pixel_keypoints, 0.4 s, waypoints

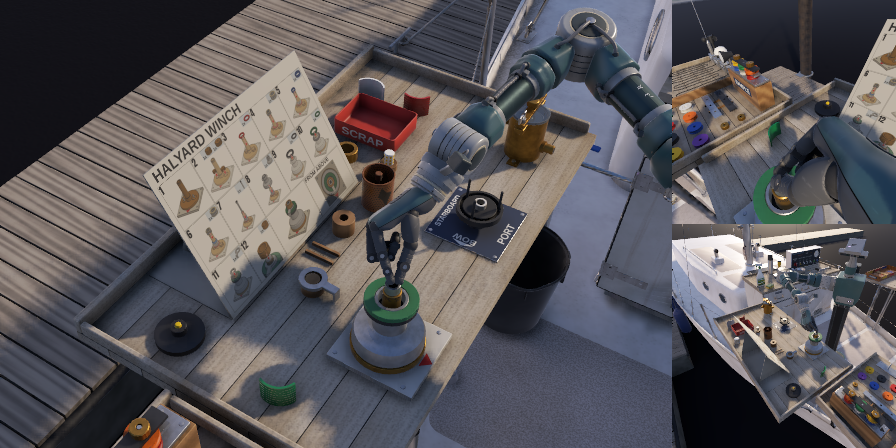R 89 79 1214, 2 100 6, -100 2 -5, 0, tips 15 41 125, 17 52 126, 7 44 74, -10 40 66, -21 39 60. Base. Camera 1094, 1 -71 -71

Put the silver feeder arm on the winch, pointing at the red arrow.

R541439529562552529522553528t500465499i498534499m500500500r500500500l500500500 B501501500
